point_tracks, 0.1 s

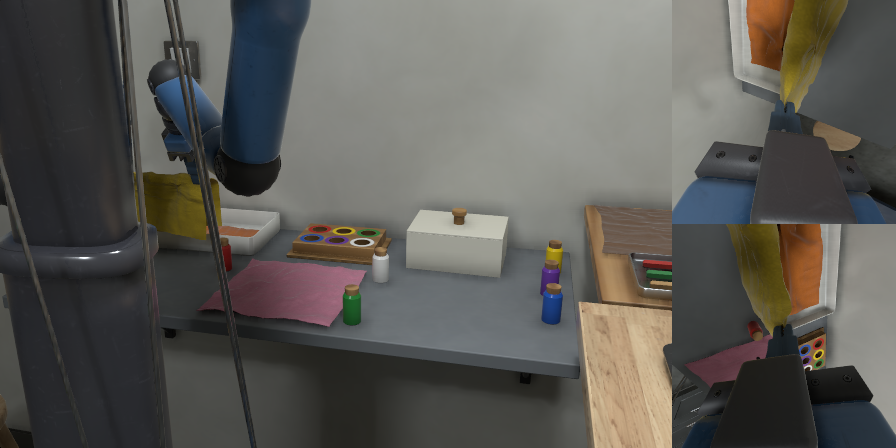R -277 -96 1434, 12 75 65, 25 -66 71, 2. L -464 -112 1486, 12 74 66, -25 67 -70, 2. Base. Camera 1360, -1 -95 -33
0: (183.3, 126.5, 1.356)
1: (196.7, 179.3, 1.426)
2: (201.0, 172.5, 1.442)
10: (95.3, 122.3, 1.407)
11: (112.3, 173.2, 1.478)
12: (117.3, 166.6, 1.494)
base: (0.000, 0.000, 0.000)

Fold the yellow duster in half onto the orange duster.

0: (193.5, 124.4, 1.383)
1: (206.7, 175.1, 1.457)
2: (210.3, 169.1, 1.471)
10: (106.9, 120.6, 1.435)
11: (123.2, 170.3, 1.508)
12: (128.3, 163.2, 1.524)
